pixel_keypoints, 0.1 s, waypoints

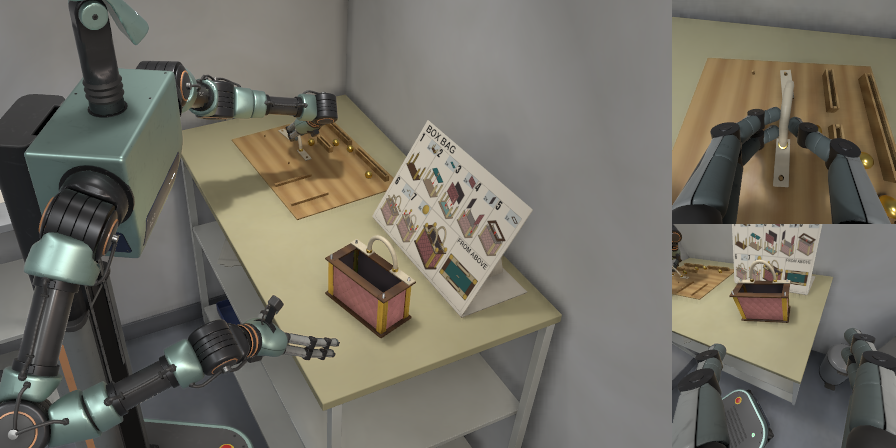R -67 199 1414, 56 -1 83, 76 42 -50, 126, tips 0 -75 146, 12 74 147, -12 74 147. L -113 -274 2253, -35 17 92, 88 -29 39, 6, tips 0 12 146, 12 -11 147, -12 -12 147. Base. Camera 1251, 1 -78 -62

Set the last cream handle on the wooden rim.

R424668500 L474337494465354494459356495t500495498i500505498m500504498 B500500500
